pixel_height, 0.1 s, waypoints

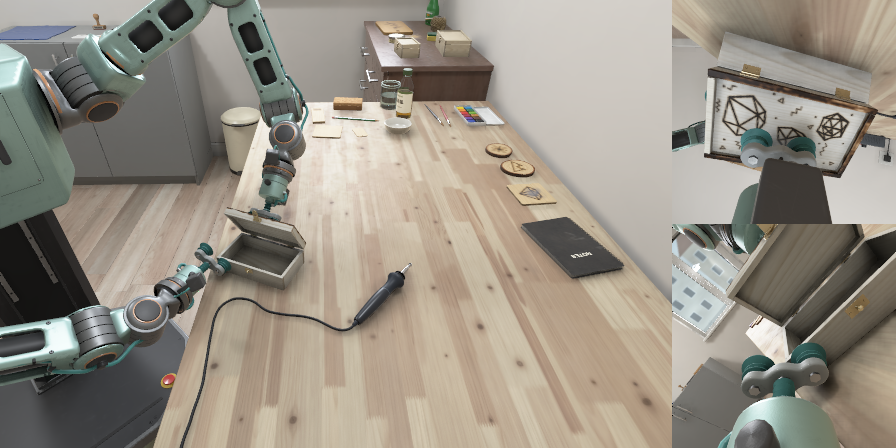R -247 554 629, 41 5 91, 75 56 -36, 0. L -151 498 659, -26 65 -72, 93 -3 -36, 0. Camera 587, 0 60 80, 100 0 0

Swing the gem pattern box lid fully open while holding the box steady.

R215258031501498500500 L265221089476499511500
